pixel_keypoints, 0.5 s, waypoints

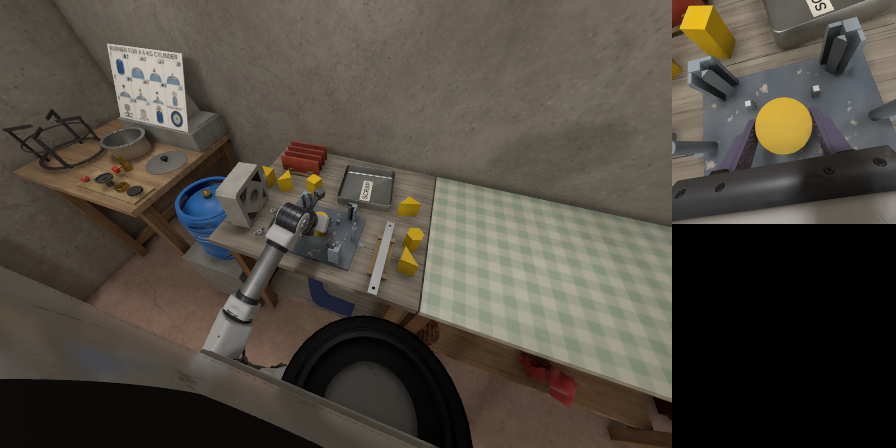R -55 -10 756, 22 1 98, 94 26 -21, 61. Base. Camera 1432, 0 -62 -79

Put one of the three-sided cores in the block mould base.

R470484468473482472492491474
